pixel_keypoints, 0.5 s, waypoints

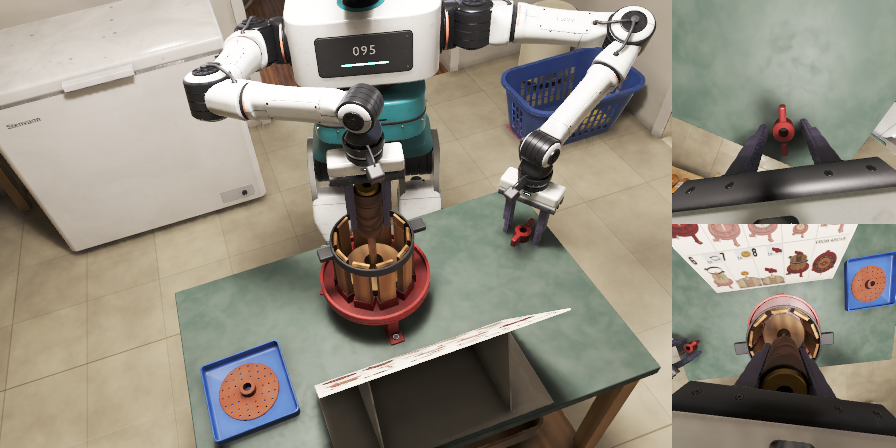R 65 -9 1049, 10 66 74, -99 10 5, 50. L 441 20 1296, 11 66 74, -79 -40 47, 62. Base. Camera 1035, -11 -67 -74

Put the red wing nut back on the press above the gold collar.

R532473565550532560521536559 L691458500675506493693518506
